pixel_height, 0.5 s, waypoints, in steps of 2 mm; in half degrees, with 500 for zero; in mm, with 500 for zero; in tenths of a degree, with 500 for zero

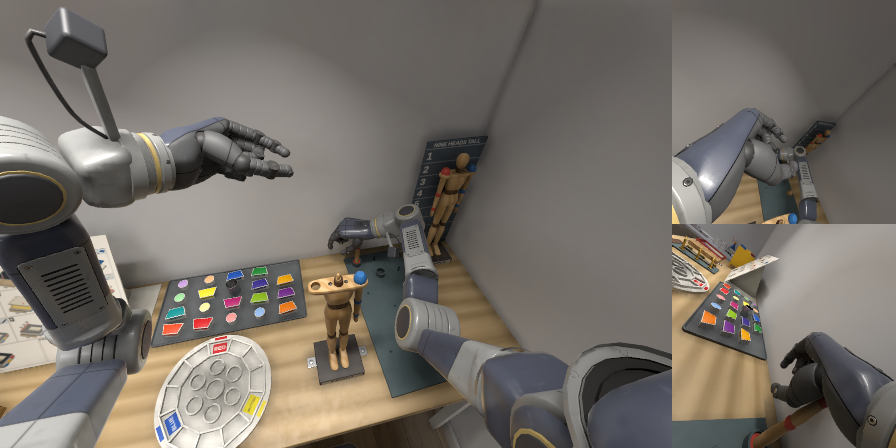R 6 605 532, -44 89 9, -89 -45 11, 15, tips 15 26 125, 15 68 125, 7 43 74, -10 41 66, -22 39 59. L -74 177 315, 89 42 19, 21 0 -98, 20, tips 15 -22 124, 15 -71 126, 7 -43 74, -10 -40 66, -21 -39 60. Base. Camera 1498, 0 68 73, 100 0 0

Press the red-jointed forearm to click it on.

R336248449497499503499t500500500i500500500m500500499r500500500l500500500 L280158660500500500500t500500500i500500499m500500500r500500499l500500500 B500500500
